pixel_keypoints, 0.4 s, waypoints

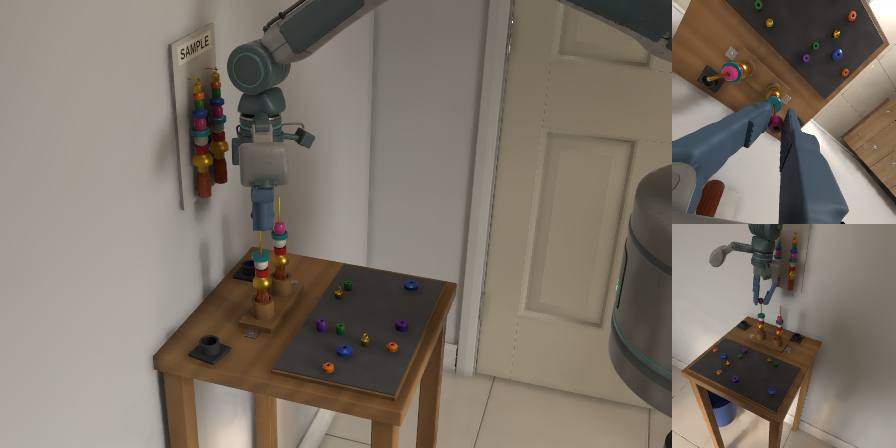R -116 -3 1364, -1 93 36, 11 36 -93, 17. Base. Camera 1609, 1 -89 -45

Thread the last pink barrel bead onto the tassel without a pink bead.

R426422514427522512428534515 B500500500
